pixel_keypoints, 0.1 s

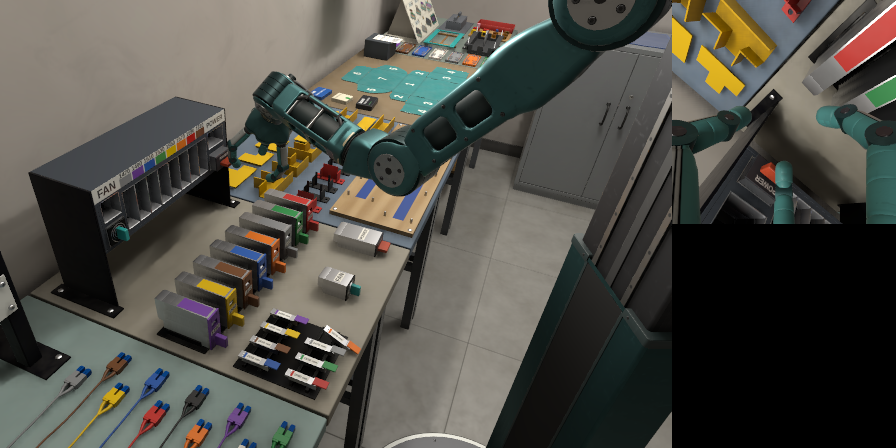R -170 -132 1098, -35 60 72, -20 70 -68, 69, tips 0 -43 152, 37 22 153, -36 21 152. Base. Camera 684, 7 -81 -58

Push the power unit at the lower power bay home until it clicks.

R426342505419384506405425503t500500500i500500500m499501500 B500500500
